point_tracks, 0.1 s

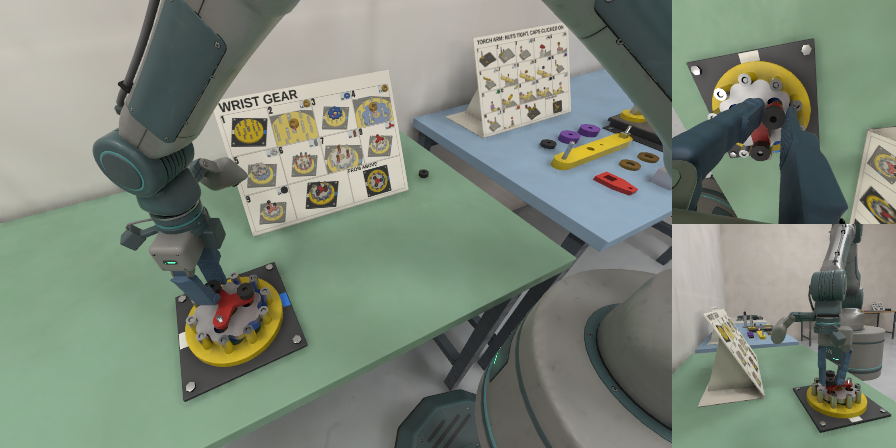R -209 99 516, 3 72 69, 2 -69 72, 26. Camera 499, -4 -72 -69
0: (188.1, 231.2, 0.434)
1: (209.6, 291.5, 0.500)
2: (217.9, 269.5, 0.533)

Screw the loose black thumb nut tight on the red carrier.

0: (188.2, 230.2, 0.433)
1: (208.3, 294.7, 0.494)
2: (219.5, 265.4, 0.538)
